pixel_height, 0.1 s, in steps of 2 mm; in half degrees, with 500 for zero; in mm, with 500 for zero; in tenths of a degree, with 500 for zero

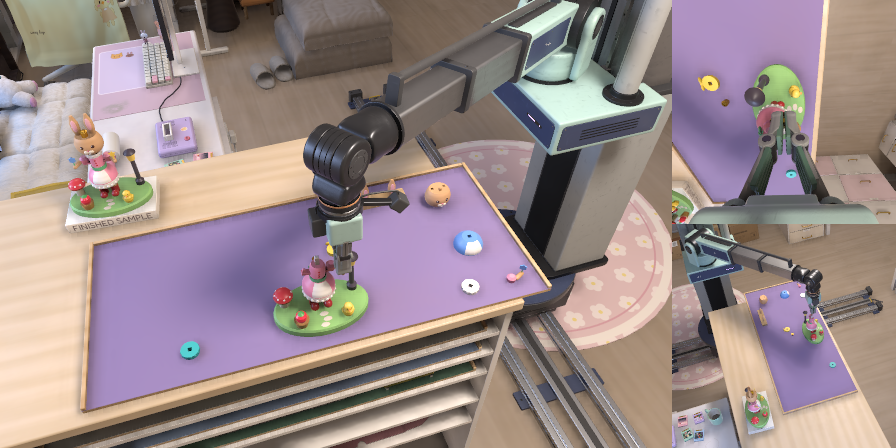R -16 691 590, 0 100 0, 25 0 -97, 1. Base. Camera 1669, -3 71 70, 100 4 0

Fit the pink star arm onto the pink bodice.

R341262489500500500510
